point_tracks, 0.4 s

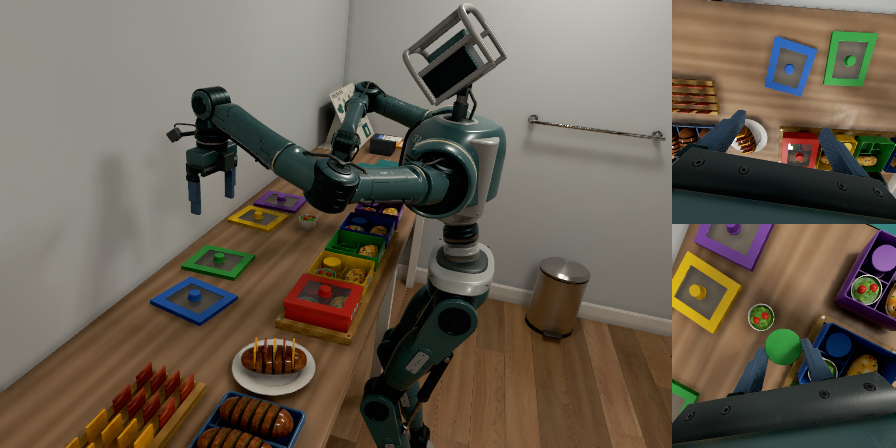R -17 -85 1580, -20 71 68, 92 -10 38, 47. L -264 -52 1100, -8 90 42, 44 -35 83, 102. Base. Camera 714, 8 -90 -42
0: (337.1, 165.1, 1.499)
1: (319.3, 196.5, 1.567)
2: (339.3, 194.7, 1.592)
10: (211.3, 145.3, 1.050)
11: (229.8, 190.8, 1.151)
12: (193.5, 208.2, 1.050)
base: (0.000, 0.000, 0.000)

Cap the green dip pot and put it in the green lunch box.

0: (351.5, 178.1, 1.413)
1: (334.0, 210.5, 1.485)
2: (352.4, 208.9, 1.505)
10: (211.2, 145.5, 1.050)
11: (229.8, 191.0, 1.151)
12: (193.4, 208.4, 1.050)
